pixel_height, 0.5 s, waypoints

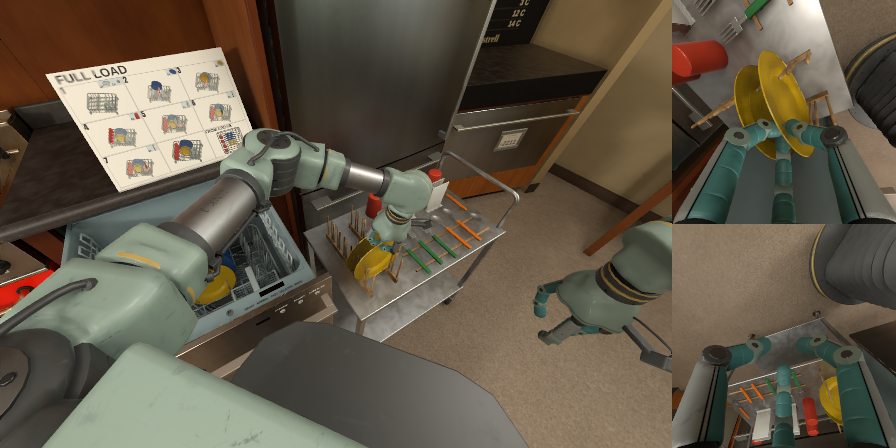R 399 478 175, 0 100 0, -94 0 34, 34, tips 0 -25 146, 22 12 146, -21 12 147. L 126 572 437, -11 98 18, 50 21 -84, 1, tips 0 10 146, 6 -5 145, -6 -5 145. Base. Head 20 48. Camera 918, 0 74 67, 100 0 0

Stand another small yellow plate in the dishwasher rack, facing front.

R551324440500500500501t500500500i500500501m500500500 L385220441500500500499t500487493i489509492m511510492 B500500500
